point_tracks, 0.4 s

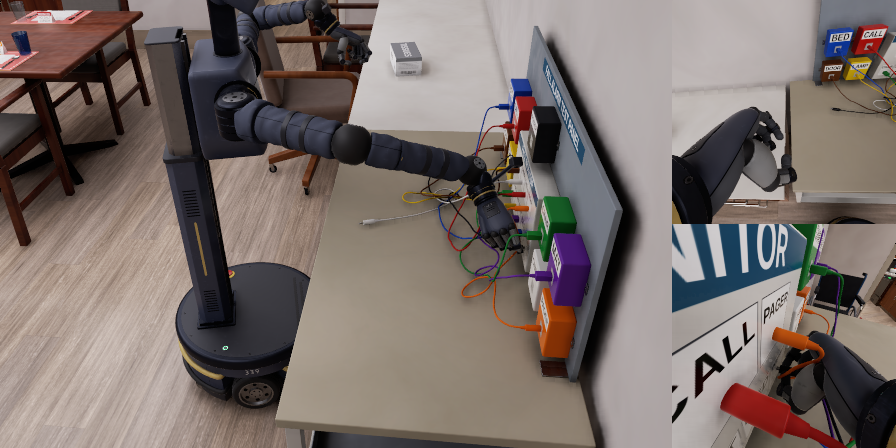R 433 61 1440, 52 80 30, -10 40 -91, 0, tips 16 39 105, 18 60 109, 6 45 62, -10 43 56, -22 42 51. L 65 -515 1995, 13 99 9, -98 14 -14, 13, tips 17 -27 107, 17 -67 107, 6 -43 74, -10 -40 66, -21 -39 59. Base. Camera 941, -4 -82 -57
0: (496.1, 207.9, 1.404)
1: (517.8, 247.1, 1.449)
2: (519.3, 250.8, 1.431)
3: (0.016, 0.039, 0.105)
4: (0.018, 0.060, 0.109)
5: (0.006, 0.045, 0.062)
6: (-0.010, 0.043, 0.056)
7: (-0.022, 0.042, 0.051)
10: (350.1, 28.0, 1.984)
11: (349.8, 65.8, 1.993)
12: (359.7, 64.8, 1.997)
13: (0.017, -0.027, 0.107)
14: (0.017, -0.067, 0.107)
15: (0.006, -0.043, 0.074)
16: (-0.010, -0.040, 0.066)
17: (-0.021, -0.039, 0.059)
base: (0.000, 0.000, 0.000)

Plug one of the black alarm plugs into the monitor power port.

0: (490.3, 208.3, 1.404)
1: (512.0, 246.9, 1.452)
2: (513.9, 252.1, 1.427)
3: (0.018, 0.029, 0.107)
4: (0.017, 0.065, 0.108)
5: (0.006, 0.044, 0.073)
6: (-0.010, 0.041, 0.063)
7: (-0.021, 0.040, 0.059)
10: (350.1, 28.0, 1.985)
11: (349.8, 65.8, 1.993)
12: (359.7, 64.8, 1.997)
17: (-0.021, -0.038, 0.059)
